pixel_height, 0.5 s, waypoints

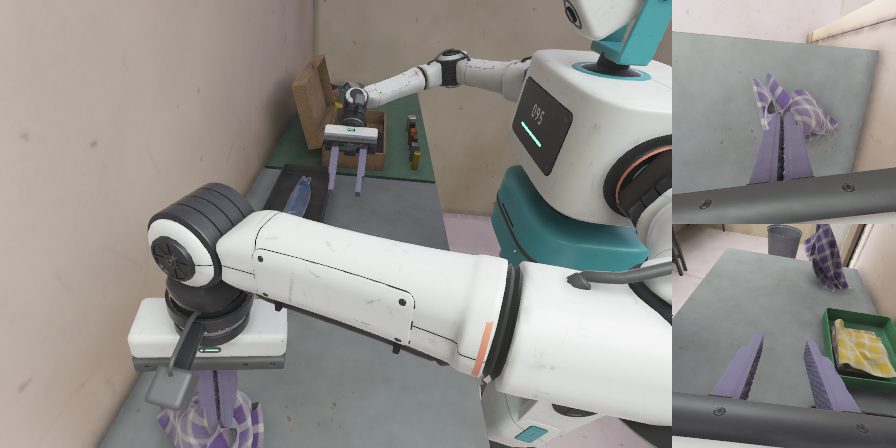R 39 448 763, -10 50 -86, -99 0 11, 51. L -113 429 224, -10 100 1, -99 -10 -11, 3. Base. Camera 624, 2 58 81, 100 -4 0

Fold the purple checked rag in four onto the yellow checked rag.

R344188176 L234319305497525504502 B500500500
